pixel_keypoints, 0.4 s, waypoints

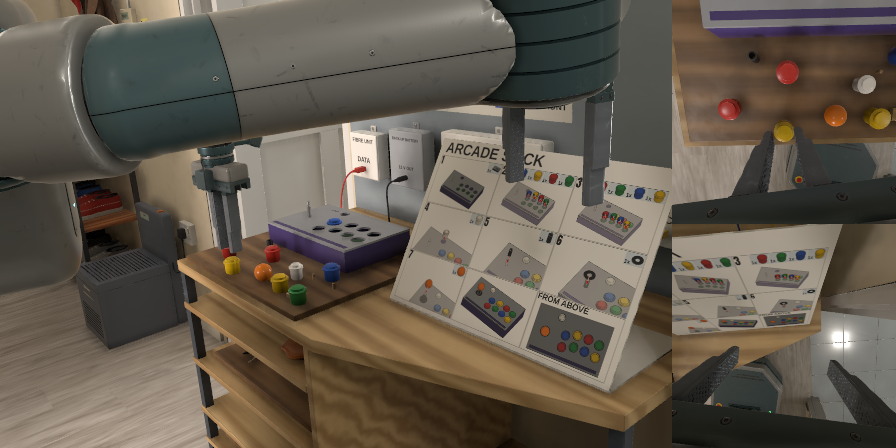R 267 -51 818, 8 95 31, 41 25 -88, 128. L -211 40 1309, 8 95 31, 69 16 -70, 30. Base. Camera 496, -8 -95 -31

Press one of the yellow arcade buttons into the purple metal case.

R714291500 L387458504402548505387541505 B500500500
